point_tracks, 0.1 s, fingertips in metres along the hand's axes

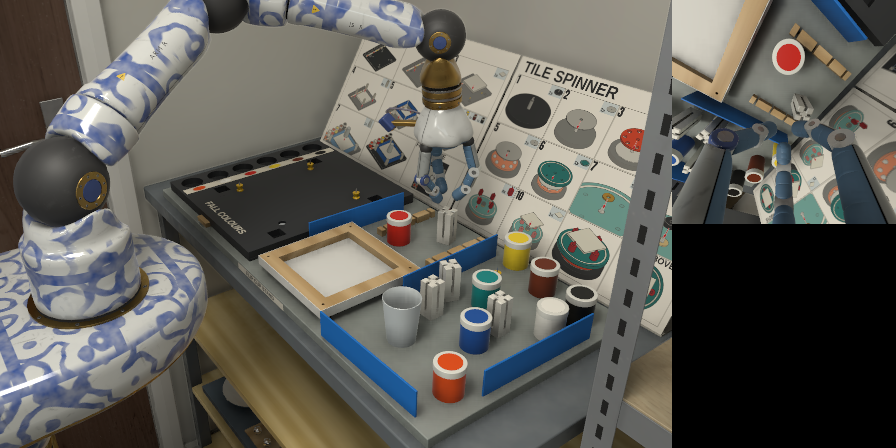R 177 -54 1129, 11 86 49, 78 -38 50, 21, tips 0 -18 146, 16 9 146, -16 9 147. Base. Camera 644, -3 -87 -49
0: (441.9, 120.2, 1.070)
1: (435.6, 194.2, 1.119)
2: (453.2, 185.1, 1.139)
3 thumb: (0.000, -0.018, 0.146)
4 index: (0.016, 0.009, 0.146)
5 middle: (-0.016, 0.009, 0.147)
base: (0.000, 0.000, 0.000)

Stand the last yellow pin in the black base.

0: (464.8, 131.0, 1.038)
1: (457.8, 206.0, 1.089)
2: (478.2, 197.2, 1.104)
